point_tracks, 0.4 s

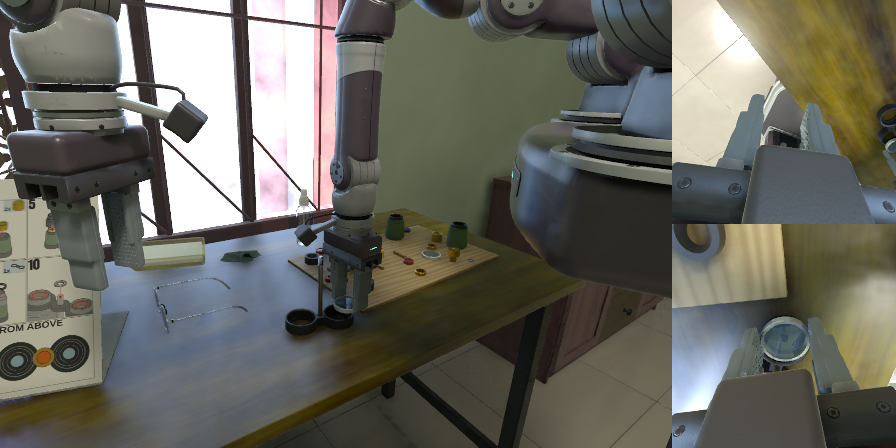R 24 127 671, -3 94 33, 67 26 -70, 44. L -209 37 354, -2 94 33, 23 -32 92, 36. Base. Camera 382, 3 -94 -33
0: (351.4, 231.3, 0.631)
1: (336.4, 288.6, 0.693)
2: (361.5, 302.9, 0.648)
10: (83.7, 130.5, 0.314)
11: (130.9, 251.5, 0.380)
12: (83.7, 276.7, 0.328)
base: (0.000, 0.000, 0.000)

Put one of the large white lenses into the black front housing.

0: (345.7, 231.9, 0.625)
1: (332.7, 290.7, 0.683)
2: (353.9, 303.1, 0.645)
10: (83.5, 130.6, 0.315)
11: (130.8, 251.6, 0.380)
12: (83.5, 276.8, 0.328)
